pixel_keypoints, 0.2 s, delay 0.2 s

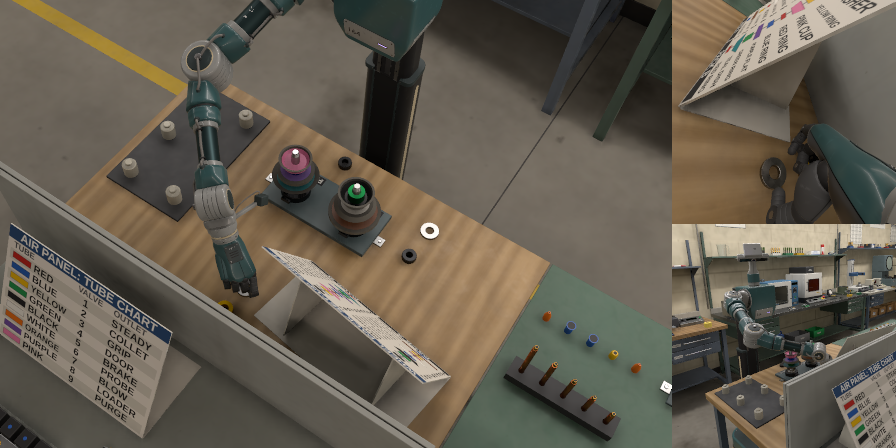R -209 131 1818, -5 52 85, 45 78 -45, 30, tips 16 16 107, 16 79 107, 6 44 74, -10 41 66, -22 39 60. Base. Camera 2506, 4 -52 -85

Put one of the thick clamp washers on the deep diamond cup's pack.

R407558513405581513415610511t499498502i499501503m500500500r500500500l500500500 B500500500
